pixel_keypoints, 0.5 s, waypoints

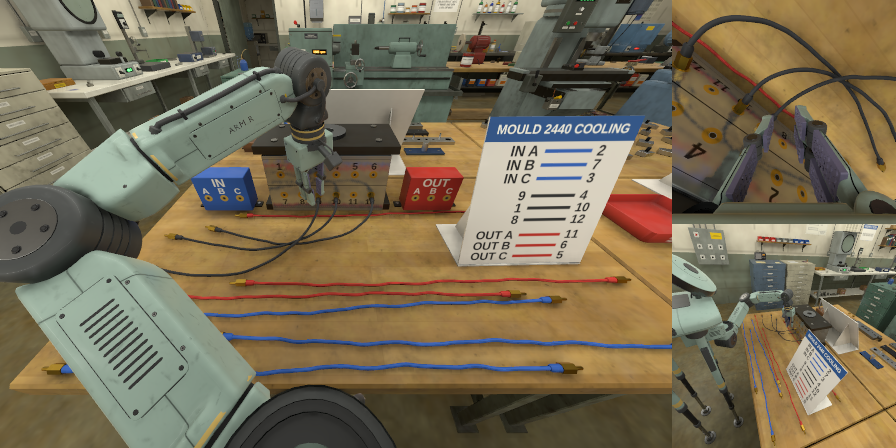R -54 -79 546, -1 62 78, -74 52 -42, 26. Base. Head -14 41. Camera 405, 0 -75 -66

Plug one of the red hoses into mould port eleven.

R411389523429443528422461514 B500500500 E500499
